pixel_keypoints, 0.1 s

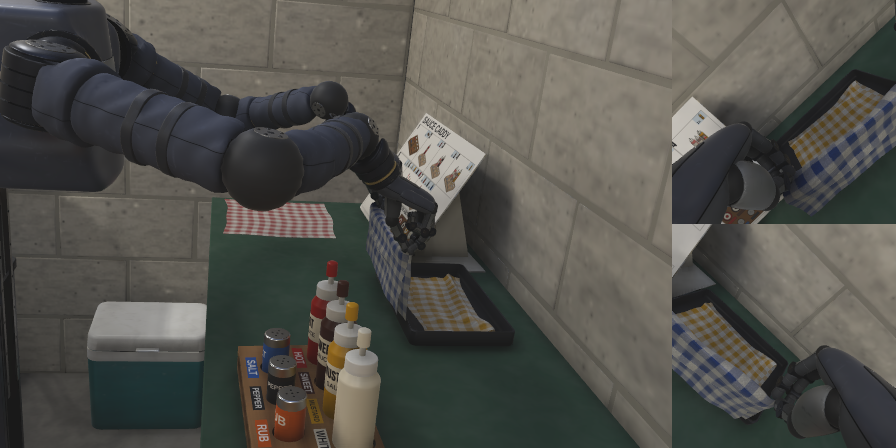R 118 37 1246, -3 94 34, 96 -7 29, 0, tips 15 46 121, 23 56 124, 6 51 123, -11 42 56, -22 42 51. L 85 -42 1464, -3 95 32, -100 -4 1, 0, tips 14 -50 121, 21 -56 125, 4 -53 123, -13 -51 122, -28 -53 109. Base. Camera 605, 9 -94 -33

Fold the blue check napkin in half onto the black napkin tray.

R582437503572539504583538504t502510495i499493498m500497498r500500500l501499500 L551385503544474503553474503t502492496i499510496m500501500r500500500l500500500 B500500500
